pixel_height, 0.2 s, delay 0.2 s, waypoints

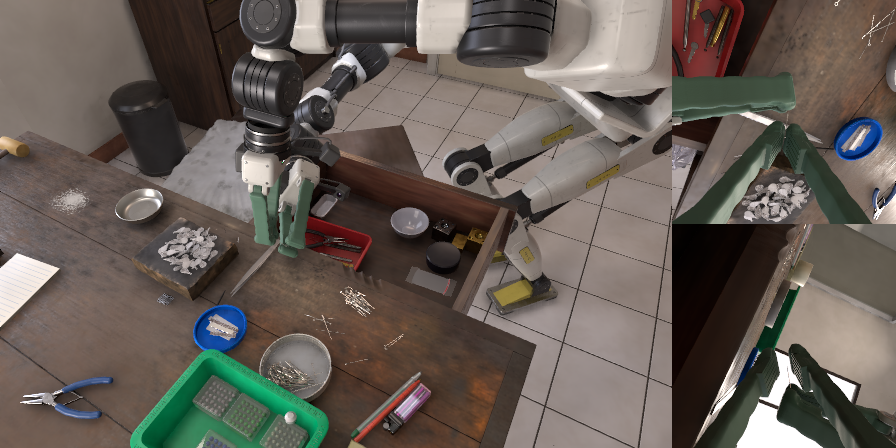R -104 582 518, -1 5 -100, 55 -83 -5, 12. L -143 555 517, -14 97 -21, -17 -23 -96, 1. Camera 762, -4 72 69, 100 5 0

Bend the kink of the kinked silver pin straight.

R291244180501500500501 L266234206500501500499
